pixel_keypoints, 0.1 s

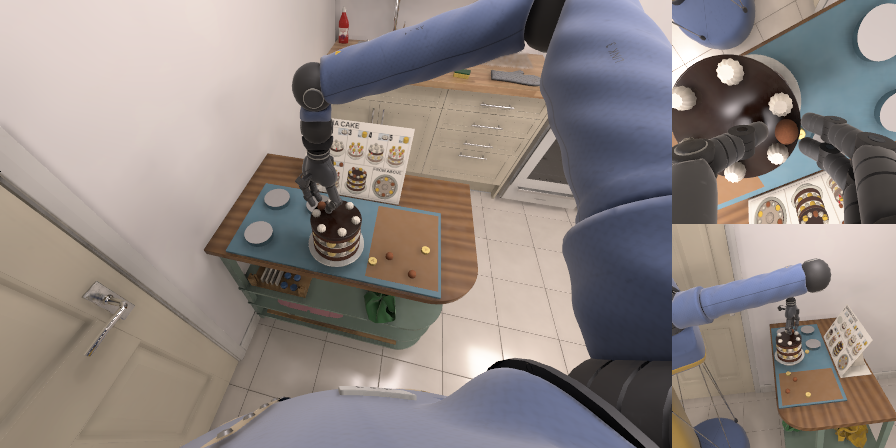R -44 -65 826, 0 62 78, -73 -53 43, 35, tips 0 -29 176, 15 28 178, -15 28 178. Base. Head -8 51. Camera 1636, 0 -62 -78

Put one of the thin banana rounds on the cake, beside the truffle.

R483420491492472489478458495t500500500i500500500m500500500 B500500500
